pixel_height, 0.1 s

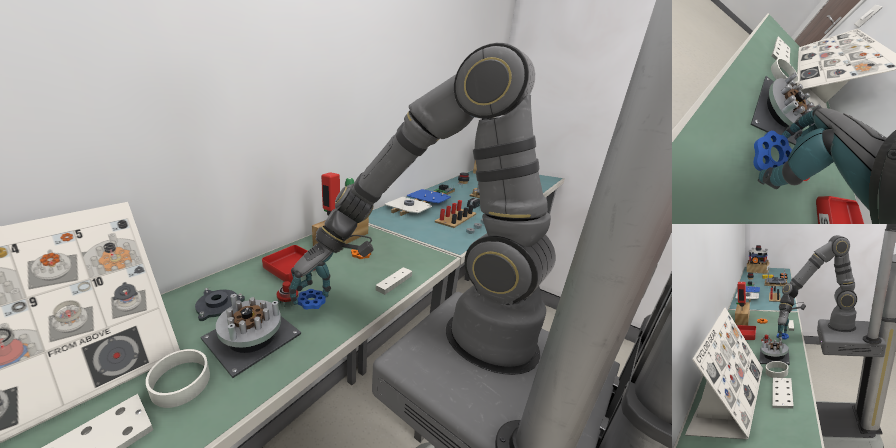R -61 402 552, 0 100 0, -93 0 -36, 36, tips 13 6 105, 12 71 105, 5 38 53. Base. Camera 453, -1 39 92, 100 1 0

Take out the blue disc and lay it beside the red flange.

R312302034500500499485t500512500i501487499m500500501 B500500500
